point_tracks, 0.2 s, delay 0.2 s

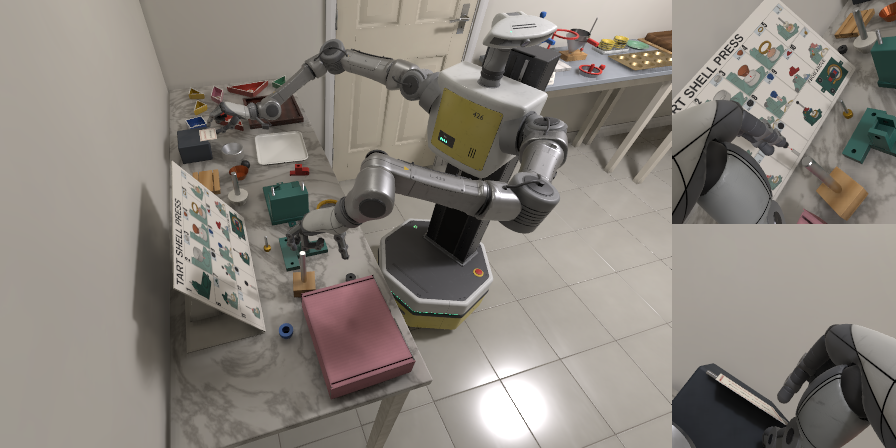R -471 -372 1435, -78 58 25, -55 -43 -72, 14, tips 15 29 134, 17 72 135, 7 47 80, -11 43 71. L -36 55 870, -3 69 72, 98 18 -13, 104, tips 9 10 133, 25 -113 135, 7 -113 136, -11 -44 71. Base. Camera 1680, 3 -69 -73
0: (235.0, 106.2, 1.404)
1: (216.5, 129.4, 1.447)
2: (209.5, 123.9, 1.422)
3: (0.015, 0.029, 0.134)
4: (0.017, 0.072, 0.135)
5: (0.007, 0.047, 0.080)
6: (-0.011, 0.043, 0.071)
10: (319.3, 210.0, 0.784)
11: (345.3, 251.5, 0.862)
12: (294.1, 241.8, 0.878)
13: (0.009, 0.010, 0.133)
14: (0.025, -0.113, 0.135)
15: (0.007, -0.113, 0.136)
16: (-0.011, -0.044, 0.071)
base: (0.000, 0.000, 0.000)

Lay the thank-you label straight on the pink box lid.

0: (235.0, 106.2, 1.404)
1: (215.5, 128.6, 1.444)
2: (210.6, 124.7, 1.426)
3: (0.017, 0.037, 0.134)
4: (0.017, 0.065, 0.135)
5: (0.007, 0.048, 0.080)
10: (319.2, 210.0, 0.784)
11: (345.2, 251.5, 0.862)
12: (294.1, 241.8, 0.879)
13: (0.009, 0.009, 0.133)
15: (0.007, -0.112, 0.136)
